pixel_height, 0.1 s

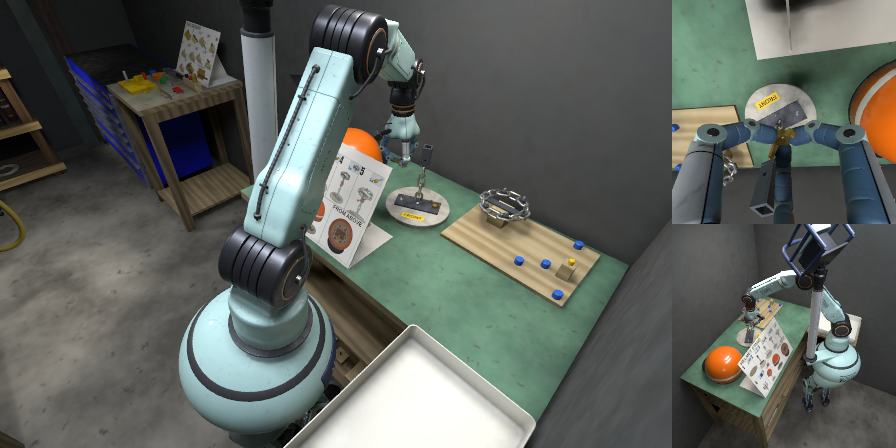R 182 539 877, 6 100 -3, -10 4 99, 11, tips 0 -17 132, 11 6 132, -9 5 132. Base. Camera 738, -1 66 75, 100 1 0

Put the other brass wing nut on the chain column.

R400170162500498500489t500505497i495495496m506497496 B500500500
